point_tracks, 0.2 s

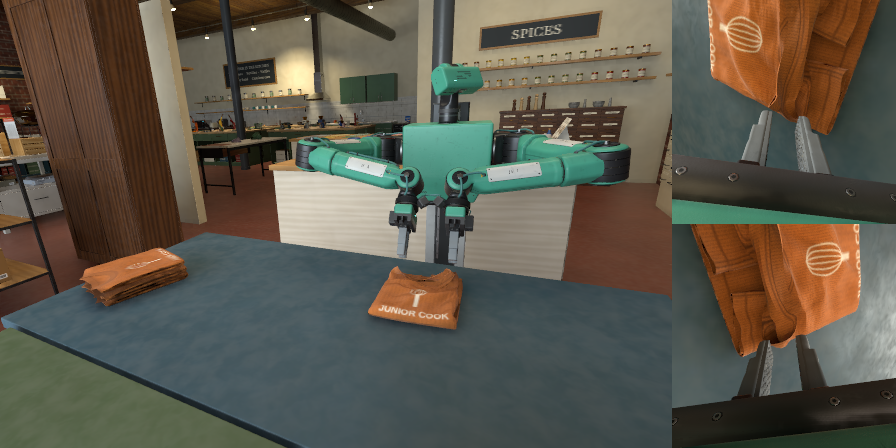R 180 77 970, -16 95 -26, -32 -30 -90, 24. L 303 86 923, -16 95 -27, 31 31 90, 24. Base. Camera 459, -5 -95 -30
0: (405.8, 209.8, 1.002)
1: (402.3, 253.1, 0.990)
2: (399.8, 249.3, 0.950)
10: (455.1, 212.8, 0.955)
11: (452.0, 258.2, 0.943)
12: (451.7, 254.3, 0.903)
base: (0.000, 0.000, 0.000)

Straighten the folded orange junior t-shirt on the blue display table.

0: (403.3, 206.1, 0.964)
1: (400.9, 250.9, 0.970)
2: (398.0, 249.5, 0.929)
10: (454.5, 208.8, 0.919)
11: (451.5, 255.7, 0.924)
12: (451.0, 254.4, 0.883)
